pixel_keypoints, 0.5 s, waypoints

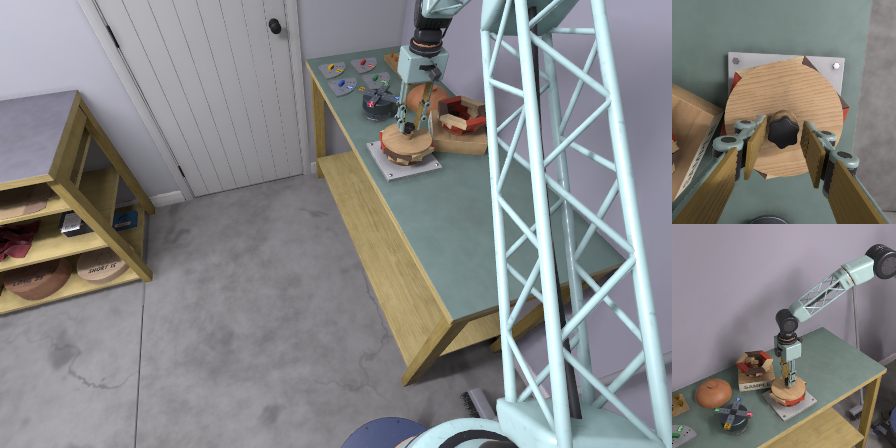R 253 -347 1090, 0 62 78, -98 17 -13, 46. Base. Camera 795, 0 -62 -78

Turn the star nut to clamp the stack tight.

R579298500582344504562352496 B500500500
